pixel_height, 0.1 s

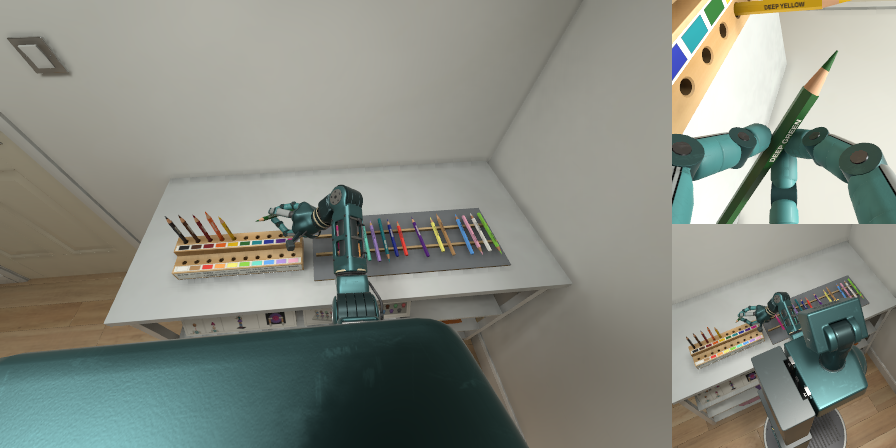R -177 567 483, -86 26 44, 2 -84 55, 8, tips 0 -19 152, 7 4 153, -8 5 152. Base. Head 85 52. Camera 717, 0 79 62, 100 0 0

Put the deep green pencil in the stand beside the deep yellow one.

R264213164482518530492t500506498i496497498m503498498 B500500500 E500500
